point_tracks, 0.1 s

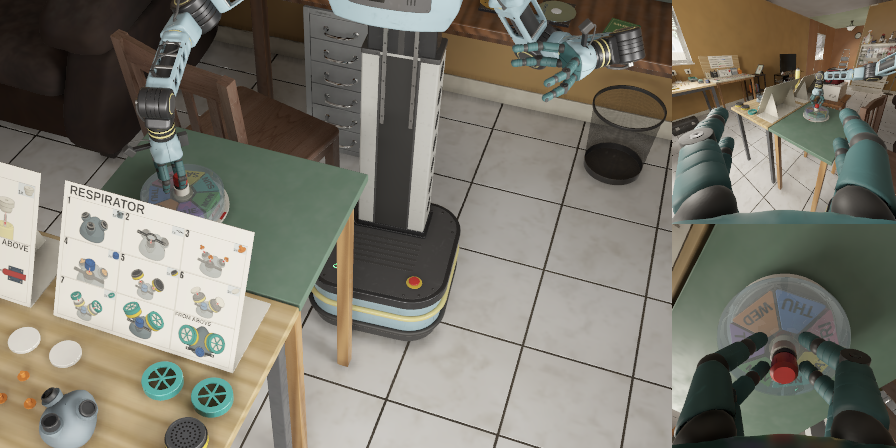R -381 -103 1998, 1 70 71, -38 -66 65, 31, tips 19 -24 131, 19 23 131, -19 25 131, -19 -24 131. L 407 -314 1785, -94 29 -18, -33 -66 68, 112, tips 19 66 131, 19 -66 131, -19 -66 131, -19 66 131. Base. Camera 1451, 0 -70 -71
0: (162.6, 138.3, 1.913)
1: (173.2, 185.2, 1.982)
2: (167.5, 171.5, 2.015)
3: (0.019, -0.024, 0.131)
4: (0.019, 0.023, 0.131)
5: (-0.019, 0.025, 0.131)
6: (-0.019, -0.024, 0.131)
10: (583.7, 56.5, 1.807)
11: (517.1, 54.5, 1.830)
12: (548.0, 88.8, 1.741)
13: (0.019, 0.066, 0.131)
14: (0.019, -0.066, 0.131)
15: (-0.019, -0.066, 0.131)
16: (-0.019, 0.066, 0.131)
base: (0.000, 0.000, 0.000)

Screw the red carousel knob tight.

0: (165.7, 140.7, 1.906)
1: (183.0, 185.3, 1.981)
2: (163.3, 176.5, 2.002)
3: (0.019, -0.026, 0.131)
4: (0.019, 0.027, 0.131)
5: (-0.019, 0.028, 0.131)
6: (-0.019, -0.028, 0.131)
10: (583.9, 56.7, 1.807)
11: (517.2, 54.6, 1.830)
12: (548.2, 88.9, 1.741)
